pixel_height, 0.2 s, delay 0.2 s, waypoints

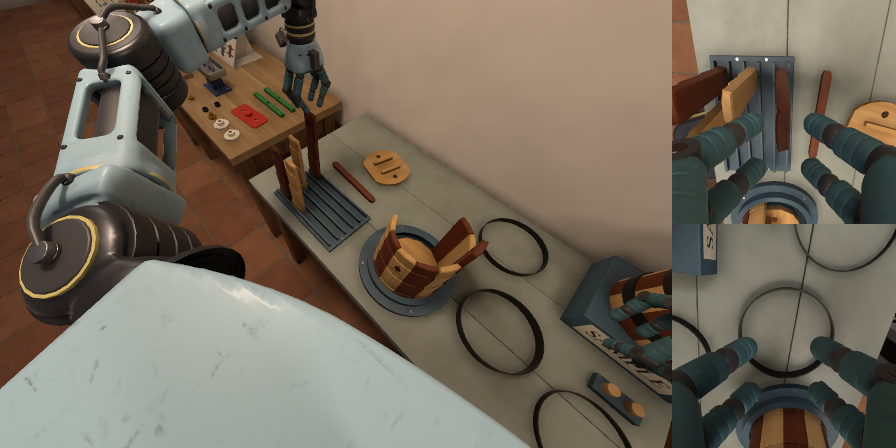R 454 386 25, 0 100 0, -63 0 -77, 35, tips 19 -26 131, 19 26 131, -19 26 131, -19 -26 131. L -71 336 563, 0 100 0, 75 0 67, 26, tips 19 21 131, 19 -21 131, -19 -21 131, -19 21 131. Base. Head 32 59. Camera 628, 0 86 51, 100 0 0

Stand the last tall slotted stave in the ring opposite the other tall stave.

R631337241500500500501t500500500i500500500m500500500r500500500 L308110268500500500498t500497500i500503500m500502500r500497500 B500500500
